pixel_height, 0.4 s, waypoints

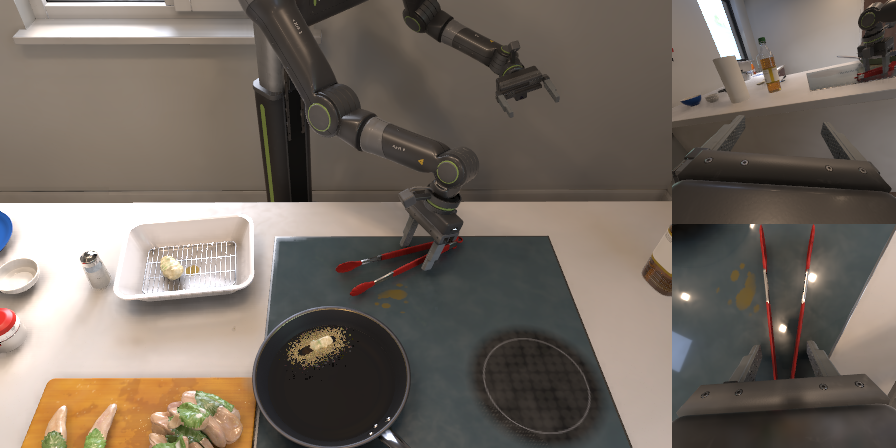R 168 819 728, -26 95 -15, -51 0 86, 65. L 516 768 1199, 16 7 -98, -94 30 -14, 110. Camera 844, 0 71 70, 100 0 0

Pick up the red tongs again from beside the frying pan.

R414250035483500528500 L532104076500500500500
